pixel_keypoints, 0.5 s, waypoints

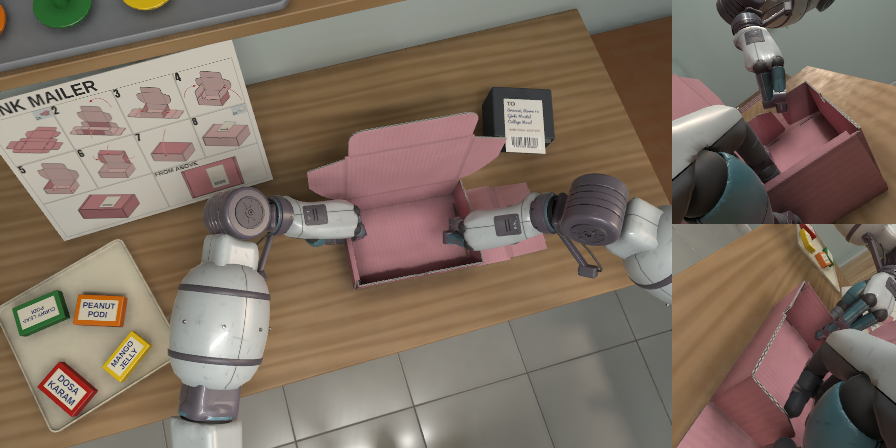R 255 6 995, -7 -6 100, -98 18 -5, 11, tips 24 36 133, 26 80 135, 9 55 93. L 20 22 995, 27 20 94, -94 25 22, 0, tips 23 -44 153, 25 -71 154, 9 -56 77. Camera 1007, 2 -28 -96

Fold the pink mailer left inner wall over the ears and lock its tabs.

R658523500642513500629517501t500502500i501497500m500500499 L492496505504518504514515504t502477492i503521492m500500502
